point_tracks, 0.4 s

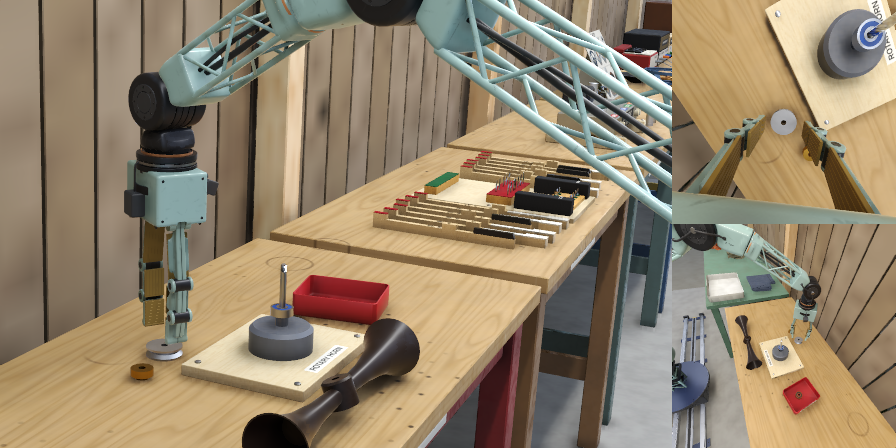R -263 146 1719, -5 97 26, 53 24 -81, 74. Camera 1514, 5 -97 -26
0: (164.6, 242.7, 1.688)
1: (151.6, 308.5, 1.757)
2: (176.2, 327.7, 1.680)

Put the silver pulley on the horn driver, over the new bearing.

0: (164.6, 261.4, 1.695)
1: (151.4, 326.1, 1.764)
2: (176.0, 346.1, 1.688)
